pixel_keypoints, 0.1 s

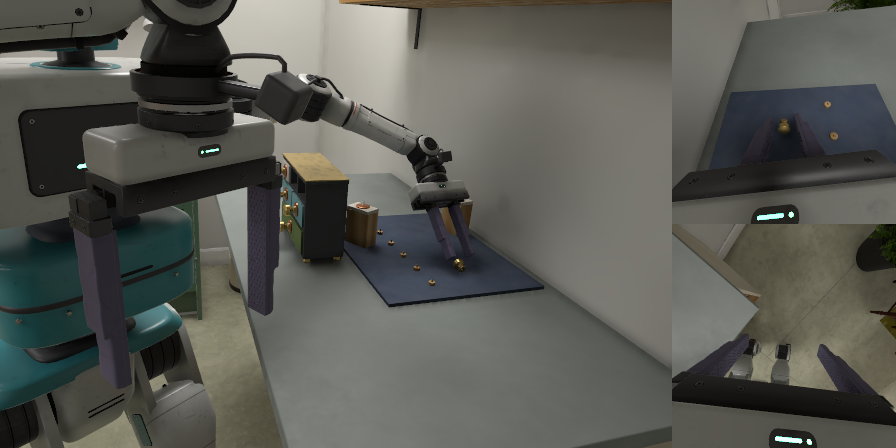R -113 85 420, -6 93 36, -64 24 -73, 128. L 270 62 1132, 25 90 -34, -91 10 -41, 39. Base. Camera 497, 6 -93 -36

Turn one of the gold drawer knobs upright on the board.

R354443500 L604469500610544500632539500
